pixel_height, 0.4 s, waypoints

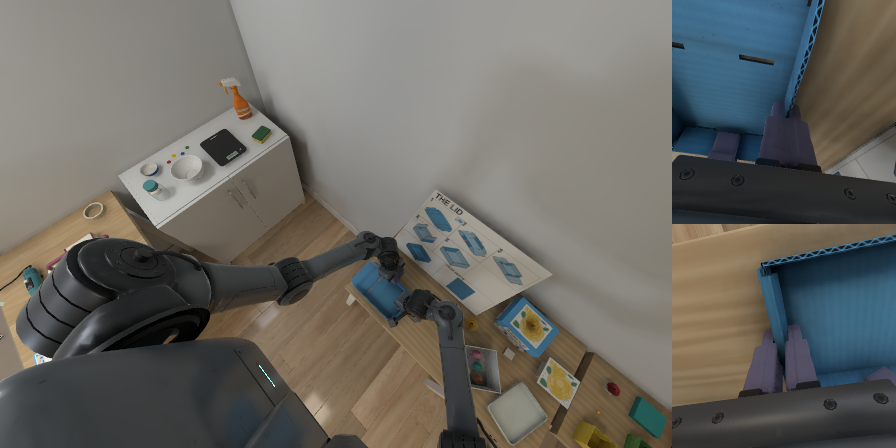R 253 912 49, 0 100 0, -71 0 71, 11. L 233 907 158, 30 90 -31, 71 1 70, 2. Base. Camera 936, 0 92 40, 100 0 0

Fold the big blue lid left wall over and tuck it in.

R401308020500500500497 L393278028501500500498 B500500500
